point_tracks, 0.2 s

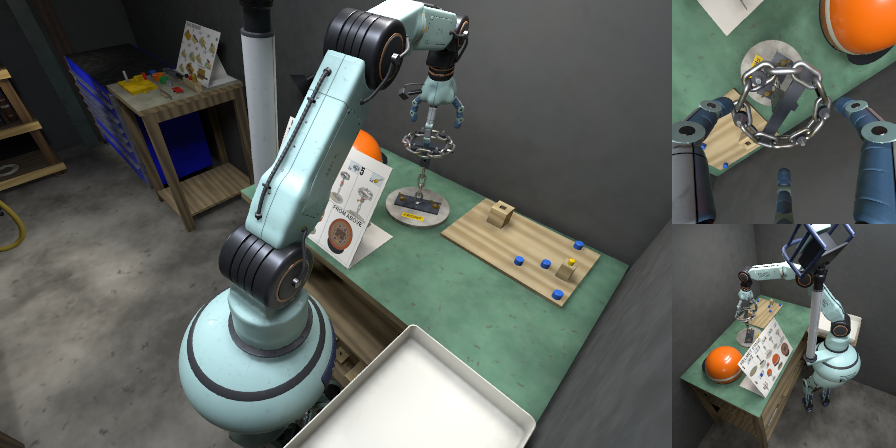R 269 -268 968, 9 64 76, 38 -73 57, 123, tips 0 -70 147, 61 35 147, -60 35 147. Base. Camera 738, -1 -75 -66
0: (437.8, 85.7, 0.876)
1: (425.8, 141.8, 0.927)
2: (437.4, 112.2, 1.008)
3: (0.000, -0.070, 0.147)
4: (0.061, 0.035, 0.147)
5: (-0.060, 0.035, 0.147)
base: (0.000, 0.000, 0.000)

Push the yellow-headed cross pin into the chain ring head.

0: (443.1, 85.6, 0.866)
1: (432.2, 140.7, 0.920)
2: (441.4, 113.8, 0.994)
3: (0.000, -0.064, 0.147)
4: (0.052, 0.030, 0.146)
5: (-0.052, 0.030, 0.146)
